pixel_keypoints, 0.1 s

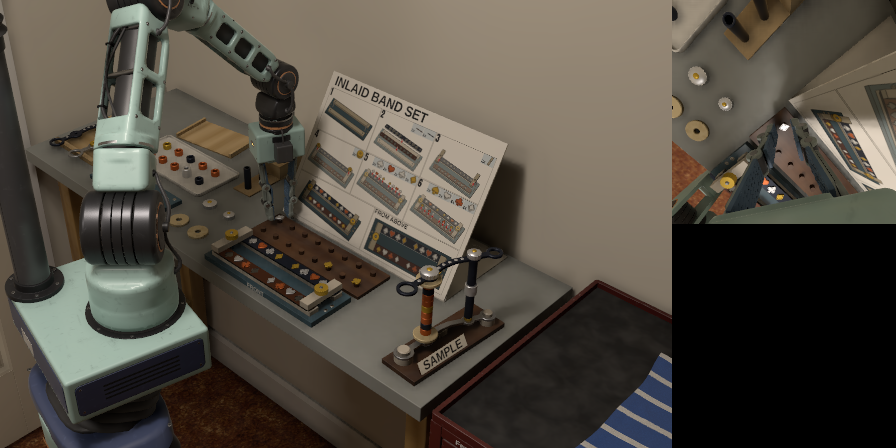R -112 -34 1920, 0 83 56, 94 -20 29, 26. Base. Camera 1093, 0 -83 -56

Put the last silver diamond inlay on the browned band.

R441398502433480502455474502 B500500500
